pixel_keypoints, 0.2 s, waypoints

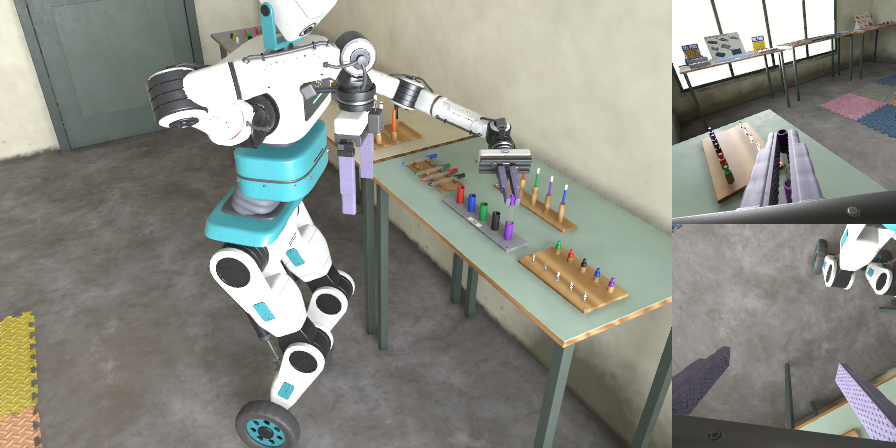R 42 -67 1147, 4 84 54, 27 -53 80, 128. L 432 -61 1488, -5 73 -68, -100 0 8, 11. Base. Camera 890, -4 -84 -54

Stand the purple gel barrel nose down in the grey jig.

L667413500664462500683462500 B500500500
